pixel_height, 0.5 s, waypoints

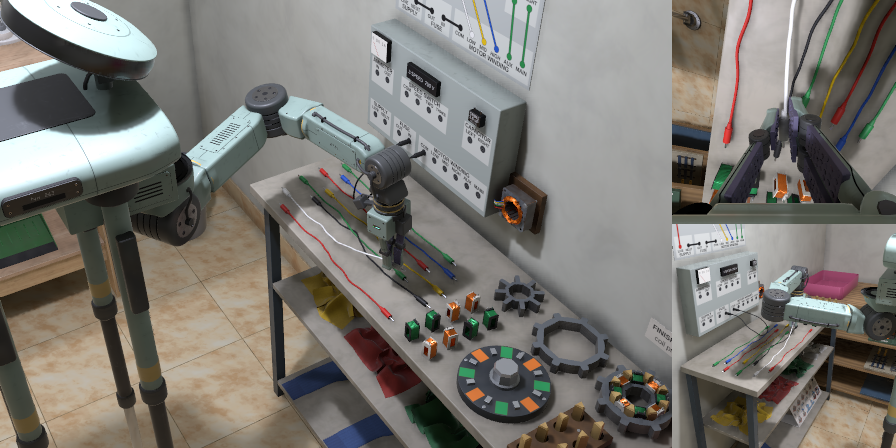R 128 1154 1338, 7 100 4, 63 -8 77, 10. Base. Camera 1223, 1 62 78, 100 -1 0

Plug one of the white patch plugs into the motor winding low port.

R399213119496430494490 B500500500
